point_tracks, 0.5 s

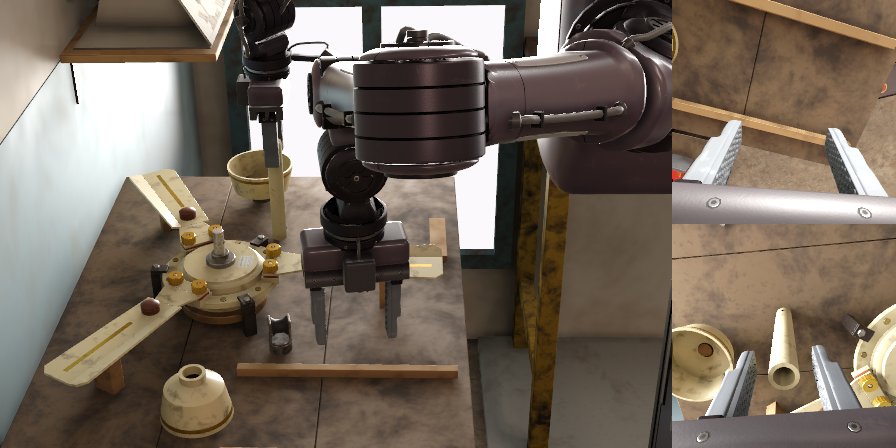R -90 -106 1606, 3 86 50, -5 50 -86, 44. L 22 115 1226, 3 86 51, 99 -9 9, 67. Base. Camera 861, -3 -86 -50
0: (267.6, 72.2, 1.546)
1: (275.2, 139.7, 1.634)
2: (270.7, 159.6, 1.578)
10: (353.0, 234.2, 1.165)
11: (394.1, 323.3, 1.230)
12: (315.8, 330.8, 1.222)
base: (0.000, 0.000, 0.000)

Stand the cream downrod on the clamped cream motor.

0: (269.1, 89.3, 1.559)
1: (276.4, 155.4, 1.647)
2: (272.1, 175.7, 1.591)
10: (353.0, 234.3, 1.165)
11: (394.2, 323.3, 1.230)
12: (315.9, 330.9, 1.222)
